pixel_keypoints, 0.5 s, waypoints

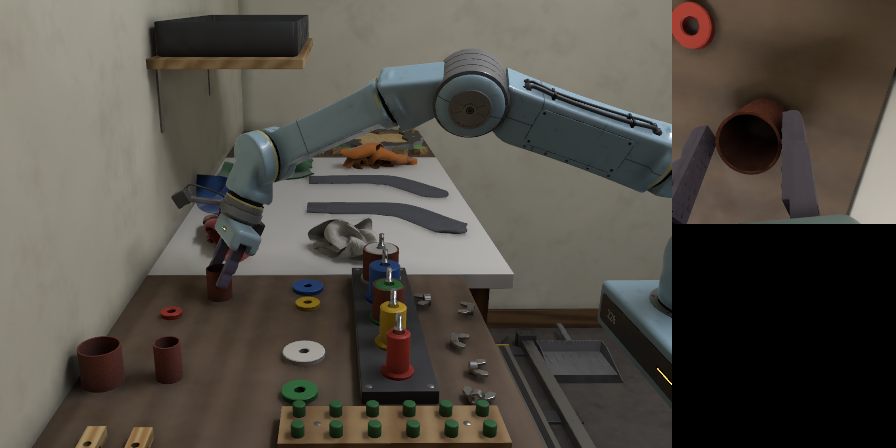R -191 69 1059, -42 90 12, -39 -30 87, 49. Base. Camera 444, 0 -95 -32

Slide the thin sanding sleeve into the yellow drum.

R410463500384573508377556492
